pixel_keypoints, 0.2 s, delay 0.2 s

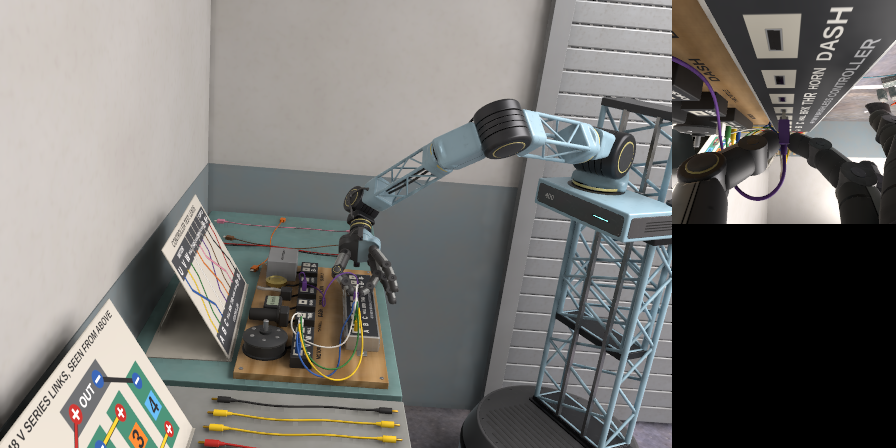R 53 167 1670, -8 81 -59, 100 7 -4, 5, tips 0 -16 174, 30 95 176, 0 13 177, -30 95 176. Base. Camera 1612, 8 -94 -32

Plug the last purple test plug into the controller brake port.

R522538499515596499522596500t500519491i500500500m500467482r500500500 B500500500
